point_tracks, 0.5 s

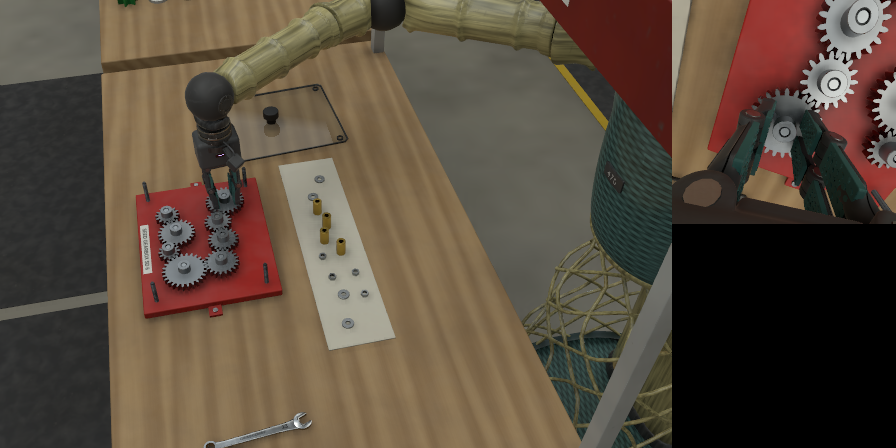R -224 -63 1533, 1 71 70, -94 23 -23, 28. Base. Camera 1090, 0 -71 -71
0: (215.8, 144.2, 1.449)
1: (234.6, 188.7, 1.539)
2: (210.8, 194.2, 1.528)
base: (0.000, 0.000, 0.000)

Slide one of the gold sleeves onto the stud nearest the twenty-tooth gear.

0: (226.1, 131.5, 1.426)
1: (245.3, 177.2, 1.516)
2: (219.8, 183.0, 1.504)
